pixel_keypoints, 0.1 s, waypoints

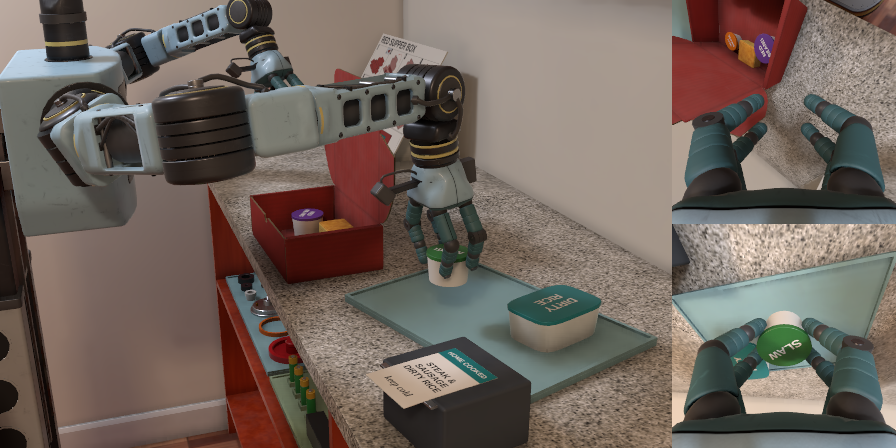R 145 42 1069, 15 91 38, -42 -29 86, 35, tips 19 -25 131, 19 26 131, -19 29 131, -19 -29 131. L -92 -196 1553, 33 94 -5, -56 24 80, 40, tips 19 28 131, 19 -28 131, -19 -28 131, -19 28 131. Base. Camera 1389, -3 -94 -33

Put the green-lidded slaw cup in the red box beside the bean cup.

R599419499617554505601540494t499509497i500485496m500483496r500517496 L430257501443353501459337500t500501500i500500500m500500500r500500500 B500500500
